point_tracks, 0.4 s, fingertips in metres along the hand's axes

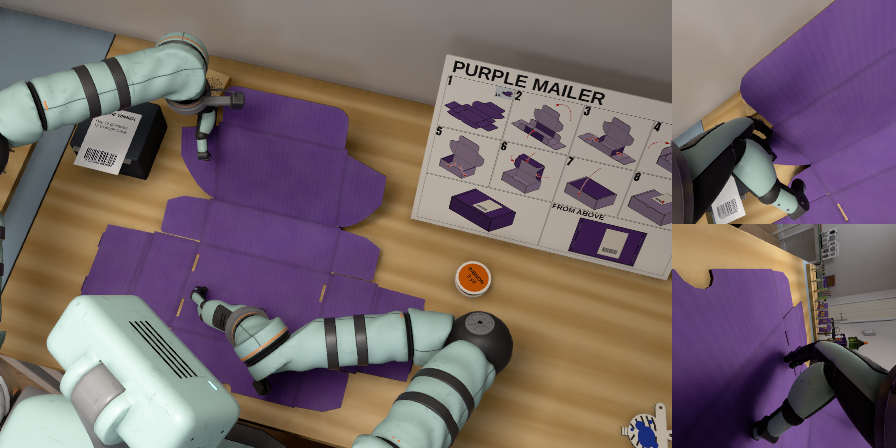R -165 128 1398, 14 -16 98, -96 -28 9, 81, tips 11 -8 102, 18 88 104, 3 90 105. L -195 -114 1368, 2 85 53, -1 53 -85, 38, tips 14 -7 94, 11 -77 93, 6 -38 63. Base. Camera 1346, -1 -39 -92
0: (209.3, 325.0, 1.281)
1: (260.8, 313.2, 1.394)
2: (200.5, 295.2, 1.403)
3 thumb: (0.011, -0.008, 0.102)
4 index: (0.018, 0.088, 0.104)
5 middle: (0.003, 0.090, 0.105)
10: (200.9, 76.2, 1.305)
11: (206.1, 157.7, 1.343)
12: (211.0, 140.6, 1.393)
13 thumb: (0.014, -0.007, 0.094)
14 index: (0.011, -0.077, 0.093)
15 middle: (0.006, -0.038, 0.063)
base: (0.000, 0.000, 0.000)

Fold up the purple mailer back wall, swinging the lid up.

0: (210.2, 324.1, 1.291)
1: (259.5, 312.4, 1.403)
2: (206.4, 296.2, 1.413)
3 thumb: (0.017, -0.006, 0.103)
4 index: (0.021, 0.074, 0.107)
10: (201.0, 77.3, 1.308)
11: (206.1, 157.8, 1.348)
12: (210.4, 143.2, 1.392)
13 thumb: (0.014, -0.004, 0.096)
14 index: (0.012, -0.051, 0.095)
15 middle: (0.005, -0.044, 0.069)
